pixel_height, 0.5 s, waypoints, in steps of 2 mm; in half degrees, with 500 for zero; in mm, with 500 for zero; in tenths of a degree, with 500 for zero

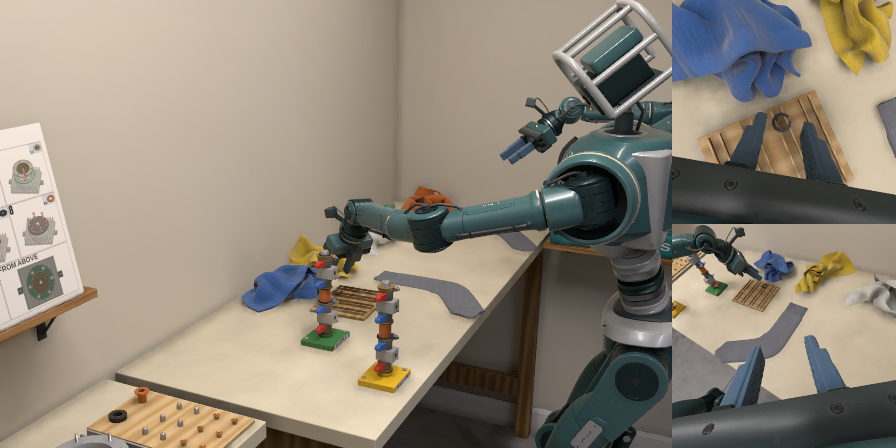R 464 458 2150, -80 57 -19, -22 1 97, 43. L 4 704 1944, -24 86 44, 87 -1 50, 36. Base. Camera 1605, 0 29 96, 100 0 0

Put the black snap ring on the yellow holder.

R508156573 L337278437500500500500 B500500500
